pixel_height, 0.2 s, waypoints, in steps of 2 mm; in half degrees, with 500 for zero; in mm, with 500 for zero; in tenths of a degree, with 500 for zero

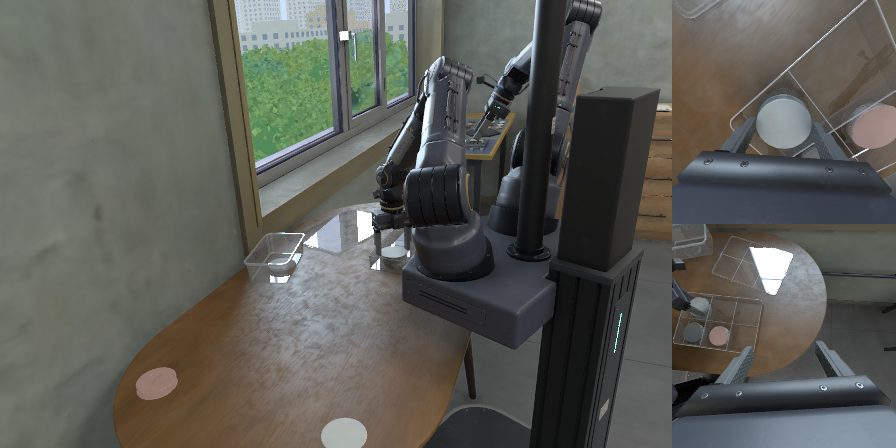R 443 335 1575, -49 86 13, 26 0 97, 88. L 130 597 1287, 0 100 0, 95 0 31, 79. Base. Camera 1398, -2 37 93, 100 6 0

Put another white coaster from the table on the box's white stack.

R477132532 L392249399500500500509 B500500500
